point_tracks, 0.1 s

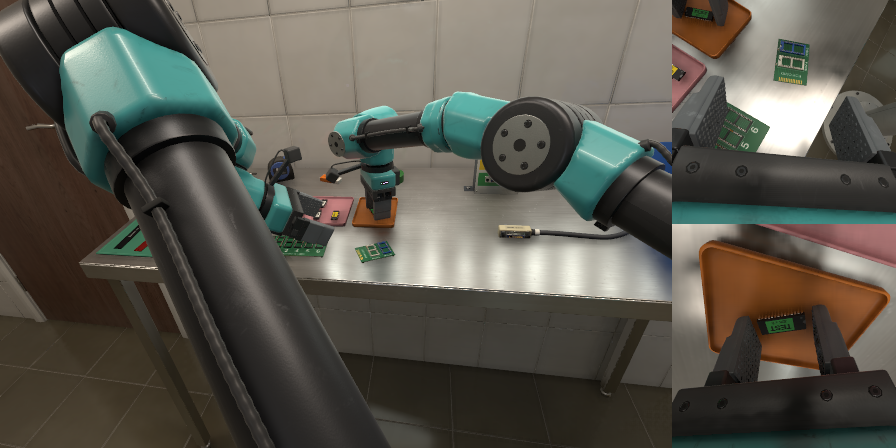R 98 -37 897, 8 85 53, -23 -50 84, 48. L -33 -7 729, 87 28 41, 23 51 -83, 94. Camera 473, -10 -84 -53
0: (375.9, 158.9, 0.834)
1: (381.8, 213.9, 0.869)
2: (372.4, 200.4, 0.925)
10: (257.3, 200.1, 0.680)
11: (323.7, 235.3, 0.682)
12: (312.0, 205.2, 0.776)

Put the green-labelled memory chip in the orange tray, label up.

0: (376.0, 148.3, 0.819)
1: (382.0, 204.7, 0.854)
2: (372.5, 191.5, 0.910)
10: (257.3, 200.1, 0.679)
11: (323.7, 235.4, 0.682)
12: (312.0, 205.1, 0.776)
